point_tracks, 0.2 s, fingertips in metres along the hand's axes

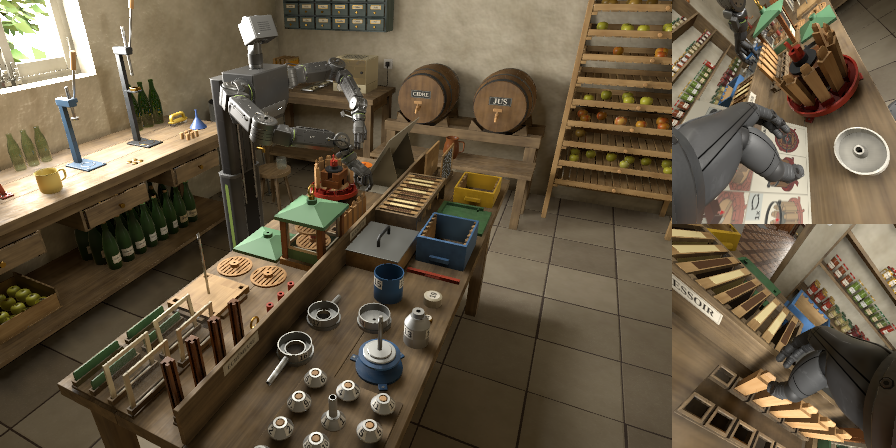R 108 -146 1834, 2 88 47, 89 20 -40, 28, tips 13 19 104, 20 60 106, 5 59 105, -8 34 56, -18 33 50. L 102 -383 2242, 2 88 48, -3 -48 88, 47, tips 12 -9 105, 20 -68 105, 5 -69 106, -8 -34 56, -18 -33 50. Base. Camera 907, -2 -88 -47
0: (362.4, 157.8, 1.778)
1: (356.6, 185.4, 1.844)
2: (367.7, 187.4, 1.825)
3 thumb: (0.013, 0.019, 0.104)
4 index: (0.020, 0.060, 0.106)
5 middle: (0.005, 0.059, 0.105)
6 ring: (-0.008, 0.034, 0.056)
7 little: (-0.018, 0.033, 0.050)
10: (356.1, 120.1, 2.185)
11: (355.5, 142.1, 2.271)
12: (356.4, 146.6, 2.213)
13 thumb: (0.012, -0.009, 0.105)
14 index: (0.020, -0.068, 0.105)
15 middle: (0.005, -0.069, 0.106)
16 ring: (-0.008, -0.034, 0.056)
17 little: (-0.018, -0.033, 0.050)
base: (0.000, 0.000, 0.000)

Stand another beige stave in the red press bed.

0: (362.4, 159.5, 1.781)
1: (356.5, 187.0, 1.847)
2: (367.6, 189.0, 1.828)
3 thumb: (0.012, 0.019, 0.104)
10: (356.1, 120.1, 2.185)
11: (355.5, 142.1, 2.271)
12: (356.5, 146.7, 2.212)
13 thumb: (0.012, -0.010, 0.105)
14 index: (0.020, -0.069, 0.105)
